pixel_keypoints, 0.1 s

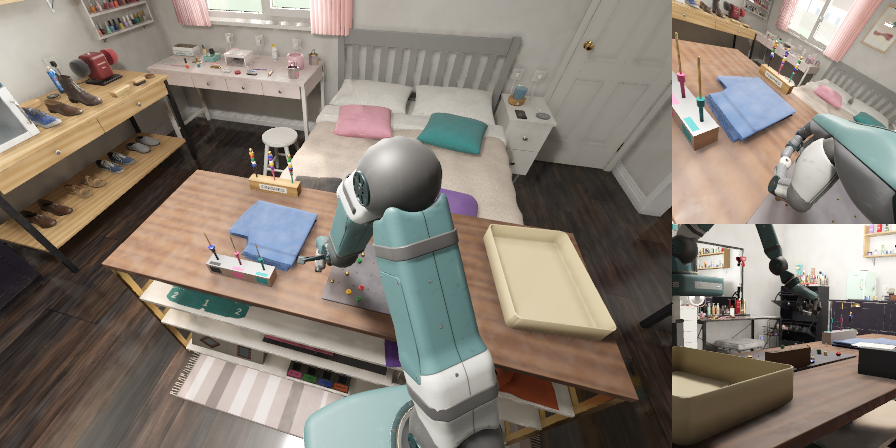R -57 120 897, -26 68 69, -4 -72 70, 3, tips 18 34 106, 18 58 108, 6 45 63. Base. Head -8 47. Camera 1677, 0 -70 -72

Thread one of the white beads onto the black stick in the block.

R471506493462550495463544488t500504498i501493496m500500500 B500500500
